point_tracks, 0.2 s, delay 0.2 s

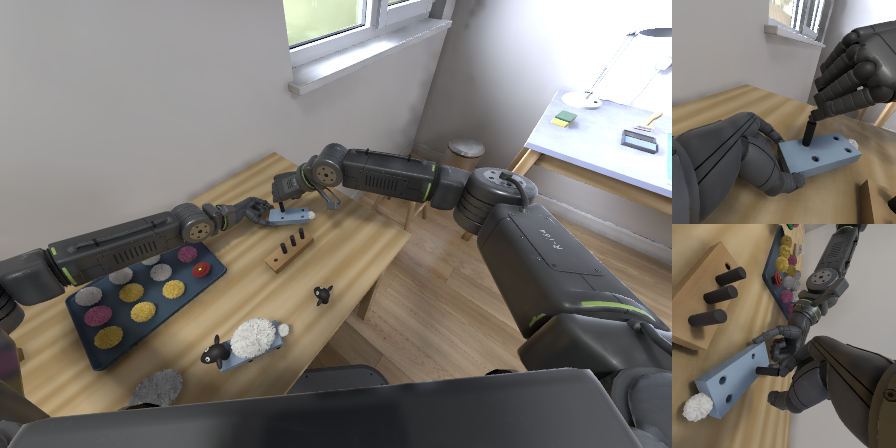R -134 -69 609, -21 9 97, -94 24 -23, 13, tips 12 22 105, 12 57 105, 5 37 62, -8 34 56, -18 32 50. L -183 -21 640, 74 36 56, 7 79 -61, 26, tips 14 -12 104, 13 -64 105, 5 -37 53, -9 -36 47, -18 -35 43. Base. Camera 518, 0 -61 -79
0: (285.7, 186.5, 0.492)
1: (291.7, 196.4, 0.613)
2: (279.8, 198.9, 0.605)
3: (0.012, 0.022, 0.105)
4: (0.012, 0.057, 0.105)
5: (0.005, 0.037, 0.062)
6: (-0.008, 0.034, 0.056)
7: (-0.018, 0.032, 0.050)
10: (228.5, 197.6, 0.573)
11: (270.0, 221.9, 0.626)
12: (271.6, 209.6, 0.654)
13: (0.014, -0.012, 0.104)
14: (0.013, -0.064, 0.105)
15: (0.005, -0.037, 0.053)
16: (-0.009, -0.036, 0.047)
17: (-0.018, -0.035, 0.043)
base: (0.000, 0.000, 0.000)

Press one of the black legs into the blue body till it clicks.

0: (287.5, 189.8, 0.506)
1: (293.2, 199.0, 0.626)
2: (281.6, 201.6, 0.619)
4: (0.013, 0.057, 0.105)
7: (-0.017, 0.032, 0.049)
10: (229.0, 198.4, 0.575)
11: (270.6, 220.5, 0.633)
12: (271.6, 212.4, 0.652)
13: (0.014, -0.050, 0.091)
14: (0.018, -0.028, 0.091)
